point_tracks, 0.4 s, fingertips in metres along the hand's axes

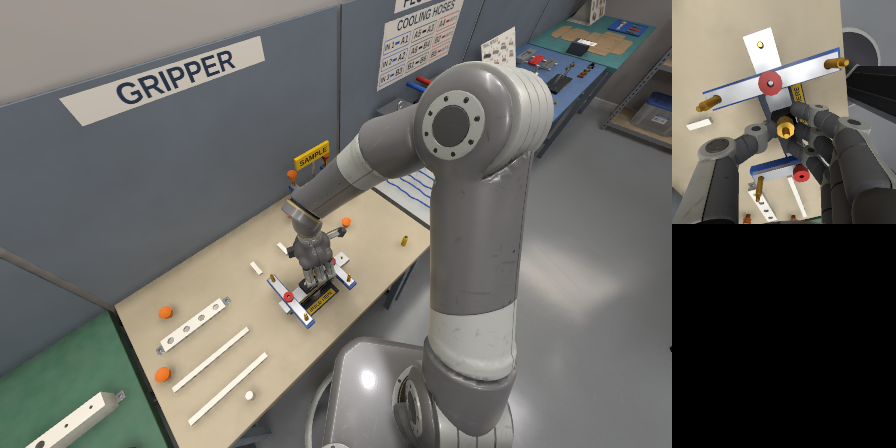R -62 141 810, 2 63 78, 40 70 -58, 20, tips 0 -21 175, 30 16 177, 0 23 178, -30 16 177. Base. Camera 1725, 0 -59 -80
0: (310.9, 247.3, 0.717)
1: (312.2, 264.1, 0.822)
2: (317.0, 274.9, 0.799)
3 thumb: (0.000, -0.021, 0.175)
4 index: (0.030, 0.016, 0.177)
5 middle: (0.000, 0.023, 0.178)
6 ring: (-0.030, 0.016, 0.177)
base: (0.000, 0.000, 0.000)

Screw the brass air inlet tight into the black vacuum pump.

0: (312.5, 247.2, 0.717)
1: (315.5, 265.9, 0.818)
2: (314.5, 273.3, 0.801)
3 thumb: (0.000, -0.011, 0.171)
4 index: (0.030, 0.014, 0.176)
5 middle: (0.000, 0.013, 0.175)
6 ring: (-0.030, 0.014, 0.176)
